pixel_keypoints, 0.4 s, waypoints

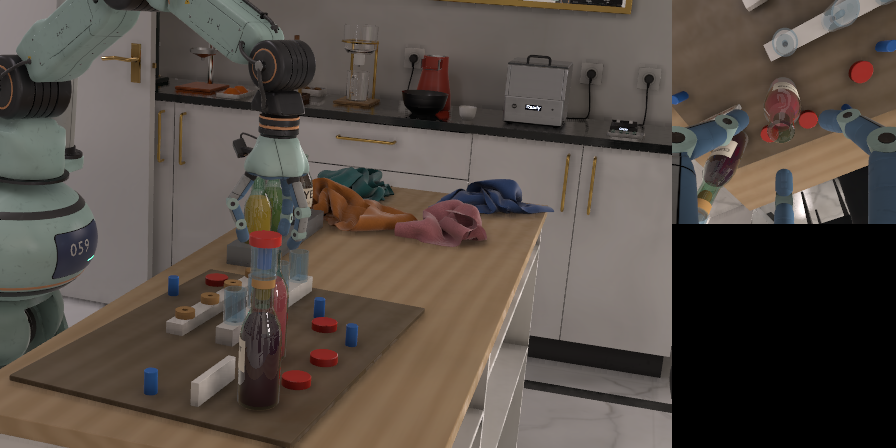R -94 14 1518, -7 97 25, 97 1 24, 72, tips 0 -44 147, 38 22 147, -38 22 146. Base. Camera 604, 6 -97 -25

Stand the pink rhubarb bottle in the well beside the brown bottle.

R441401499408518499466518498t500503500i498498500m503499500
